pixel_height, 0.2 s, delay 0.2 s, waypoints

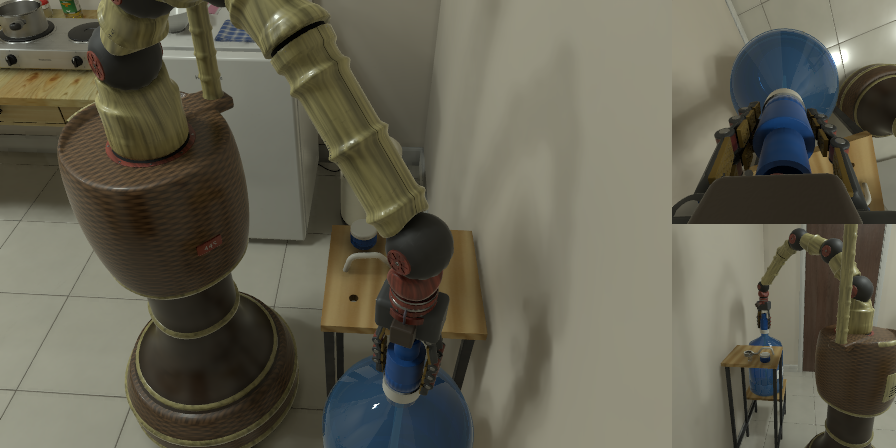R 97 752 464, 1 100 1, -92 0 40, 63. Base. Camera 853, -1 69 73, 100 1 0

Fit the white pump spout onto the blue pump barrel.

R404367102500498500504 B501500500
